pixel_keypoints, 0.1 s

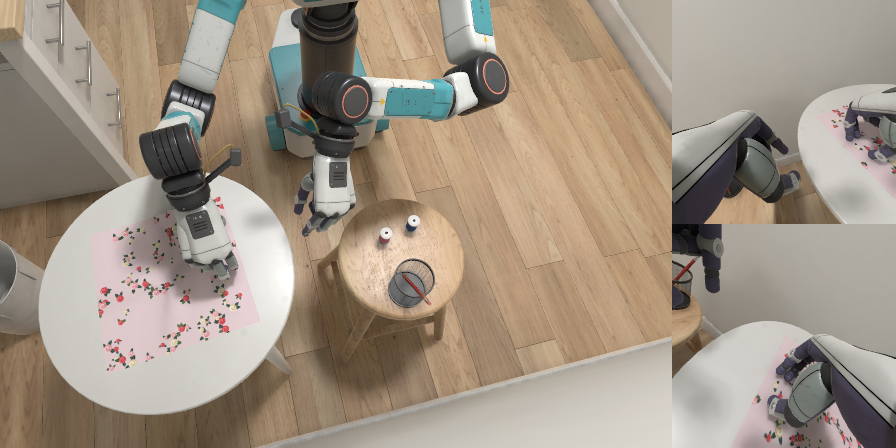R -197 56 779, -3 40 92, 34 87 -37, 29, tips 15 25 122, 24 70 123, 6 69 123, -9 32 78, -18 32 71. L -57 -7 759, -46 48 75, -33 -87 36, 12, tips 15 -26 122, 15 -69 123, 6 -36 87, -9 -31 78, -18 -32 70. Camera 1387, 3 -40 -92

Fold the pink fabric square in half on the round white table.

R375510511387528511394568508t500500500i500501500m500500500r500500499l501500501 L498435500464478501471506498t500500500i500500500m500500499r500500500l501500500
